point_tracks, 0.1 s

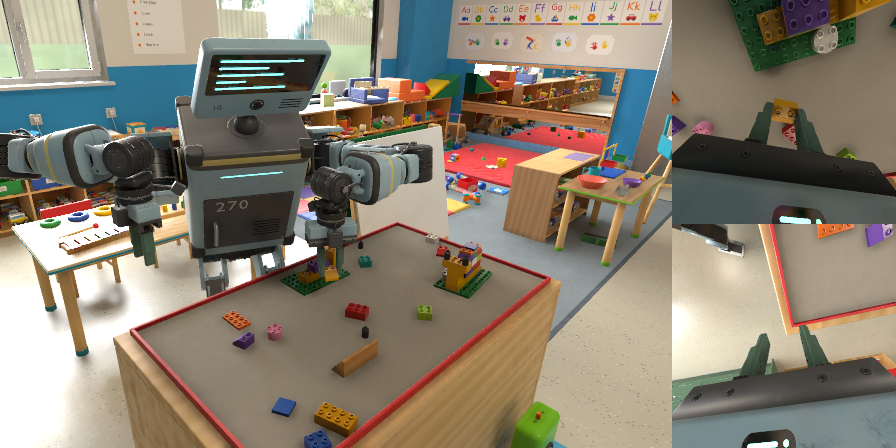R -397 64 947, -2 93 38, 70 28 -66, 42. L -14 108 1073, -2 93 38, 96 -9 26, 30. Base. Camera 598, 2 -92 -38
0: (135.0, 199.3, 0.902)
1: (137.1, 249.2, 0.967)
2: (150.0, 259.0, 0.927)
10: (330.0, 221.4, 1.027)
11: (339.5, 267.6, 1.079)
12: (318.8, 270.0, 1.066)
base: (0.000, 0.000, 0.000)

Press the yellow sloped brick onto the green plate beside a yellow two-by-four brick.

0: (134.9, 199.4, 0.902)
1: (137.1, 249.3, 0.968)
2: (149.9, 259.1, 0.927)
10: (320.1, 218.7, 1.042)
11: (323.8, 265.6, 1.087)
12: (315.4, 265.4, 1.088)
